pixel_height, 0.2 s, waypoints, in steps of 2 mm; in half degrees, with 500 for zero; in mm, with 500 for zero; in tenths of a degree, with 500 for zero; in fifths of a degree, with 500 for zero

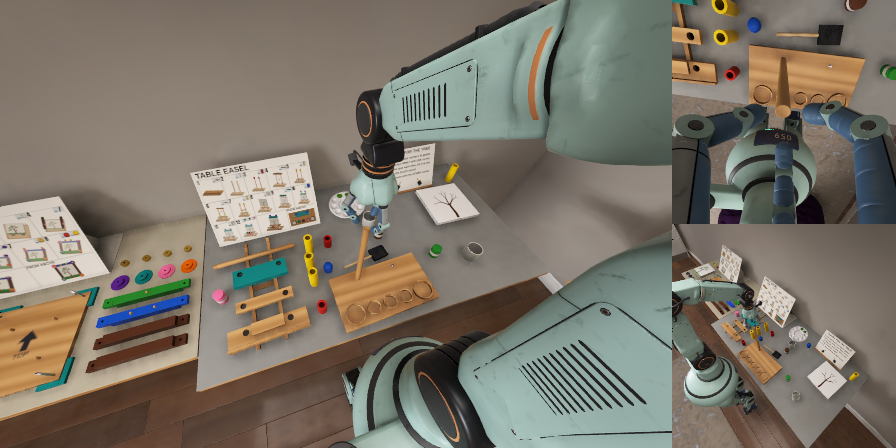R 78 420 335, 1 100 0, 100 -1 -7, 39, tips 0 -28 146, 24 13 146, -24 14 146. Base. Head -17 53. Camera 1562, 0 79 61, 100 0 0

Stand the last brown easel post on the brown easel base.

R366215577500487500501t500500500i500500500m500500500 B500500500 E500500
